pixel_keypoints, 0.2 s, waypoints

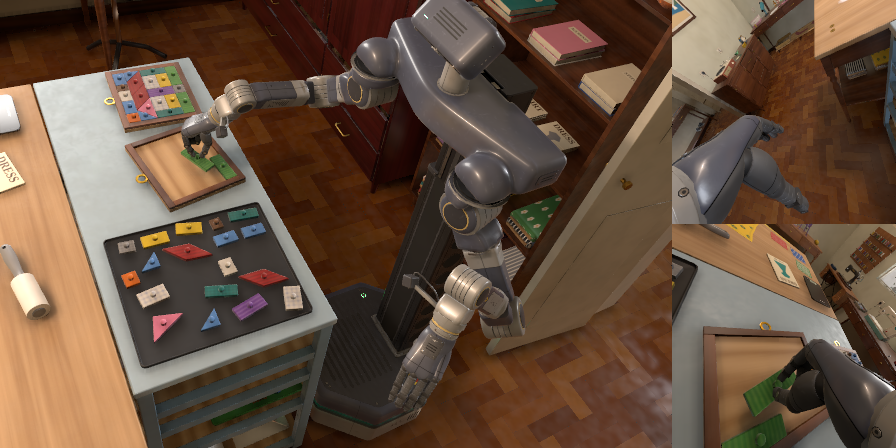R -386 -196 1710, -14 64 75, -99 -15 -6, 3, tips 15 33 125, 16 57 126, 7 45 64, -10 42 58, -22 41 52. L 148 312 1254, -14 64 76, 53 -60 60, 96, tips 15 12 123, 21 -106 124, 4 -106 125, -13 -107 122, -28 -104 102. Base. Camera 1296, 14 -64 -75

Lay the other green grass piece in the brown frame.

R360311537364361535359359536t501508497i501492497m500500500r500498501l500500500 L585685500 B500500500
